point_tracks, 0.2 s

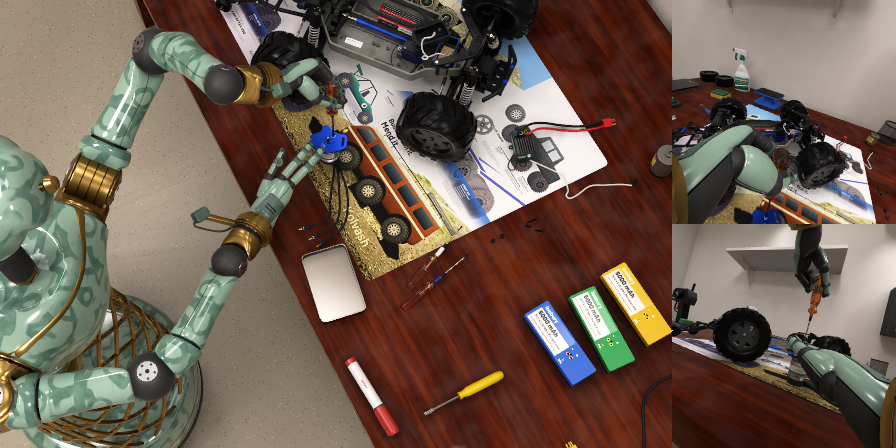R -97 -81 1821, 3 -43 90, 75 -59 -30, 25, tips 46 87 63, 22 120 81, 3 129 85. L 6 -188 1663, 73 53 44, -32 83 -47, 0, tips 13 -35 103, 15 -42 104, 6 -39 52. Camera 2443, -2 -36 -93
0: (271.2, 204.3, 1.713)
1: (267.1, 182.5, 1.828)
2: (286.7, 166.4, 1.814)
3: (0.046, 0.087, 0.063)
4: (0.022, 0.120, 0.081)
5: (0.003, 0.129, 0.085)
10: (279.9, 53.1, 1.610)
11: (336.8, 105.0, 1.658)
12: (340.9, 94.9, 1.668)
13: (0.013, -0.035, 0.103)
14: (0.015, -0.042, 0.104)
15: (0.006, -0.039, 0.052)

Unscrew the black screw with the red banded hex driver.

0: (271.3, 204.2, 1.714)
1: (267.2, 182.3, 1.828)
2: (286.5, 166.6, 1.815)
5: (0.002, 0.127, 0.088)
10: (284.7, 46.3, 1.615)
11: (335.3, 105.8, 1.659)
12: (341.4, 96.4, 1.668)
13: (0.015, -0.057, 0.091)
14: (0.017, -0.026, 0.095)
15: (0.005, -0.038, 0.053)
